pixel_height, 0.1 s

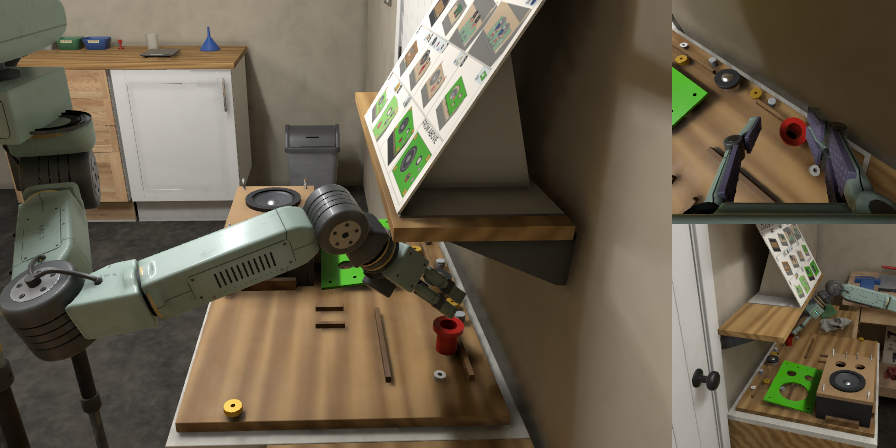R 154 472 731, 62 69 37, 59 -11 -80, 58. Base. Camera 590, 0 44 90, 100 0 0

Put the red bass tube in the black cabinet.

R445301109510508504500 B500500500
